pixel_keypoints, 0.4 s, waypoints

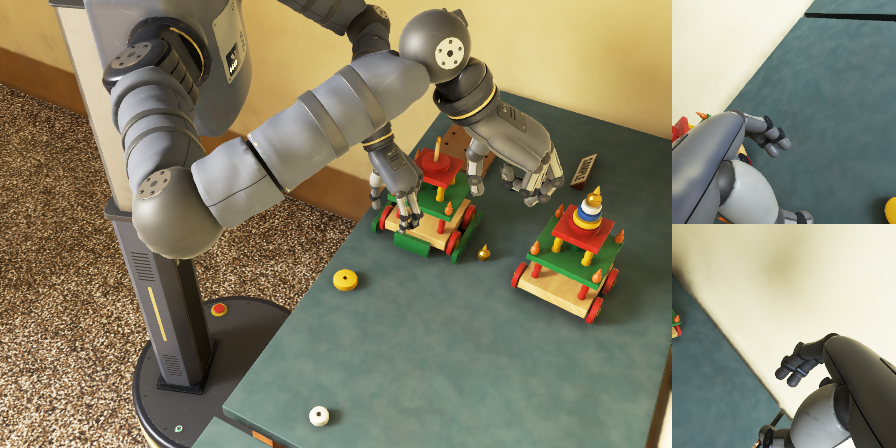R 205 -43 835, 0 70 71, 99 11 -10, 48, tips 15 16 124, 23 78 125, 6 79 125, -10 40 66, -21 39 59. L 104 -18 1290, 1 71 70, -65 -53 55, 64, tips 15 -7 125, 23 -86 125, 7 -86 125, -10 -40 66, -21 -39 59. Base. Camera 1101, 0 -70 -71

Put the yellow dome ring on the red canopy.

R686326500636442500696451500t500500500i500500500m500499500r500501500l501500500 L512502578498548572526582575t501500500i500500500m500500500r500500500l500500500 B500500500
